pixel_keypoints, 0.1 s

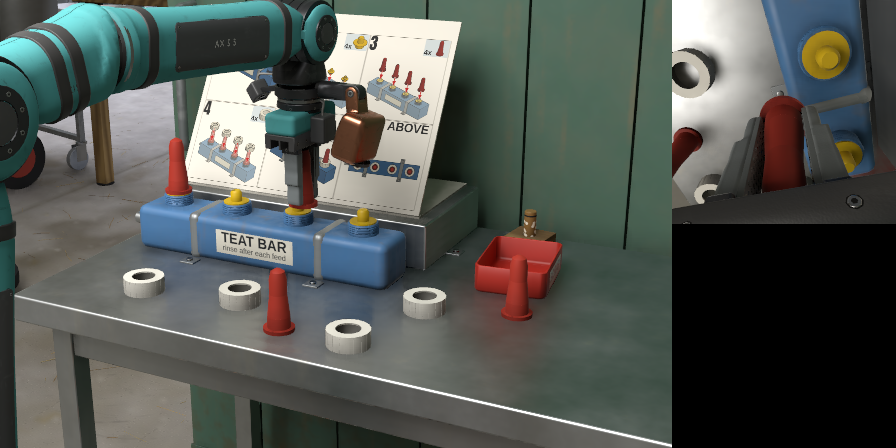R -46 -44 1518, 1 95 32, 50 -29 82, 28. Camera 583, -1 -95 -32

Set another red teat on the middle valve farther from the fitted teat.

R460303527454432528470421525
